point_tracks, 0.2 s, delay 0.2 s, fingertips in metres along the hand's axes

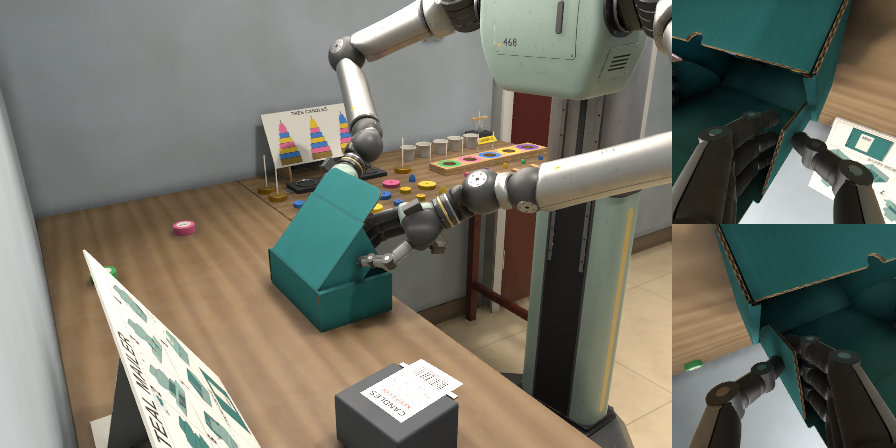R -47 -11 1224, -50 71 -50, 63 -10 -77, 0, tips 0 -8 144, 23 7 147, 0 8 147, -23 9 147. L 50 52 1050, -86 46 20, 18 66 -73, 13, tips 0 17 145, 23 -13 146, 0 -14 147, -23 -15 147. Base. Camera 566, -5 -93 -37
0: (340.9, 178.7, 1.283)
1: (309.8, 218.1, 1.231)
2: (315.5, 217.0, 1.216)
3 thumb: (0.000, -0.008, 0.144)
4 index: (0.023, 0.007, 0.147)
5 middle: (0.000, 0.008, 0.147)
6 ring: (-0.023, 0.009, 0.147)
10: (423.1, 221.3, 1.026)
11: (365.0, 258.6, 1.039)
12: (361.1, 245.7, 1.062)
13 thumb: (0.000, 0.017, 0.145)
14 index: (0.023, -0.013, 0.146)
15 middle: (0.000, -0.014, 0.147)
16 ring: (-0.023, -0.015, 0.147)
base: (0.000, 0.000, 0.000)

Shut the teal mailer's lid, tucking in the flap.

0: (340.8, 178.9, 1.283)
1: (309.9, 218.5, 1.232)
2: (315.6, 217.4, 1.216)
3 thumb: (0.000, 0.004, 0.140)
4 index: (0.023, -0.001, 0.143)
5 middle: (0.000, -0.002, 0.142)
6 ring: (-0.023, -0.004, 0.142)
10: (428.4, 215.7, 1.027)
11: (370.1, 253.0, 1.040)
12: (365.9, 239.0, 1.066)
14 index: (0.023, -0.016, 0.146)
15 middle: (0.000, -0.015, 0.147)
16 ring: (-0.023, -0.016, 0.146)
